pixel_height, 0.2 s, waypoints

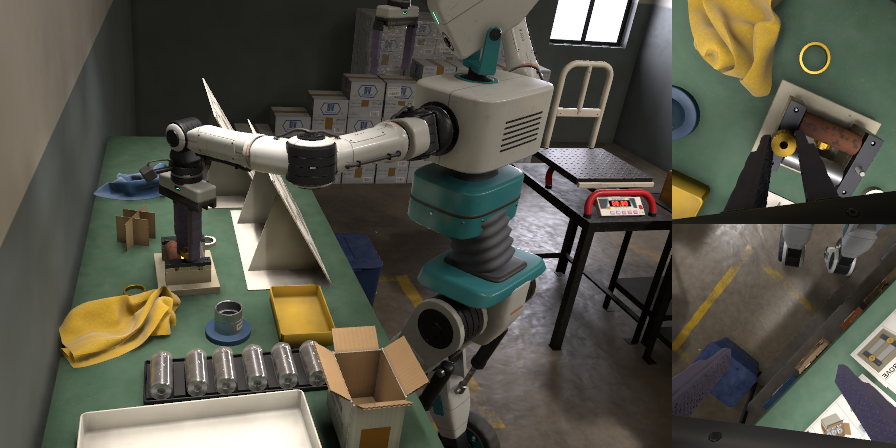R 186 372 1818, 0 100 0, -69 0 -73, 128. L -255 674 1226, 1 100 0, -76 1 65, 28. Base. Camera 769, 4 43 90, 100 -9 0

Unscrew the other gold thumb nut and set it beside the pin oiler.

R390067397 L186250096500442501473 B500500500
